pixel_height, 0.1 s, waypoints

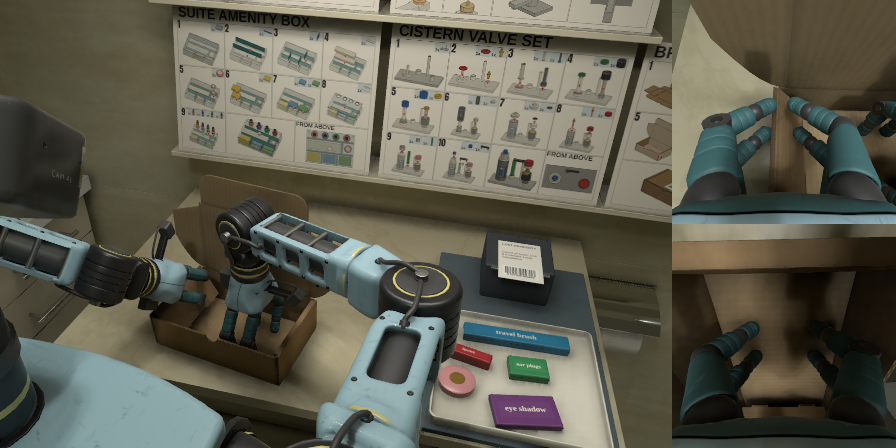R -119 672 685, 0 100 0, -39 0 -92, 51, tips 18 -33 131, 19 35 131, -19 36 131, -19 -34 131. L -237 628 767, 31 63 71, 93 -2 -38, 10, tips 19 11 129, 19 -15 128, -19 -22 130, -19 18 129. Base. Camera 690, 1 55 84, 100 -2 0

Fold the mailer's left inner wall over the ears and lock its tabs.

R255339007500500500506t500497501i500505501m500497500r500500500 L192282059498500500531t499514502i500482503m500492501r500517502 B500500500
